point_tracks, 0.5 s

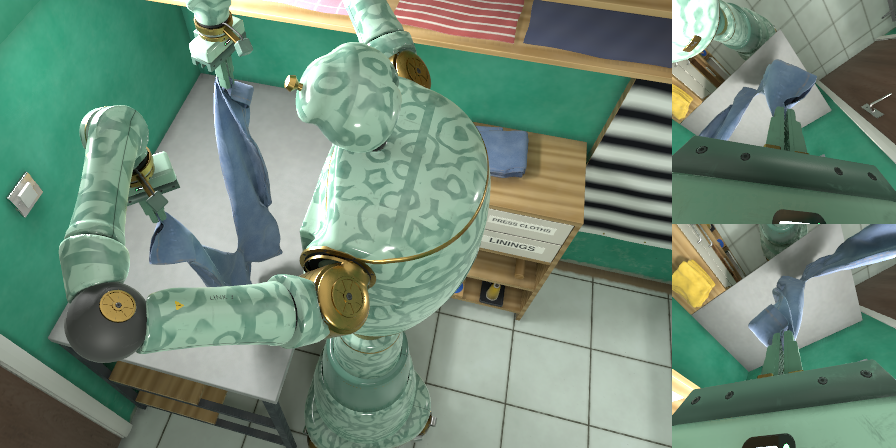R -225 -296 1134, 0 54 84, -52 72 -46, 3. L -313 -18 964, 2 53 85, -91 35 -21, 3. Base. Camera 1501, -2 -54 -84
0: (215.1, 30.7, 1.032)
1: (229.2, 75.8, 1.139)
2: (222.3, 82.5, 1.128)
10: (133.6, 170.7, 0.863)
11: (149.5, 215.0, 0.962)
12: (162.4, 210.4, 0.967)
base: (0.000, 0.000, 0.000)

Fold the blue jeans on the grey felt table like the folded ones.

0: (212.3, 43.0, 1.059)
1: (223.4, 85.8, 1.165)
2: (217.5, 91.5, 1.156)
10: (133.7, 180.6, 0.890)
11: (146.8, 221.6, 0.990)
12: (157.8, 217.9, 0.994)
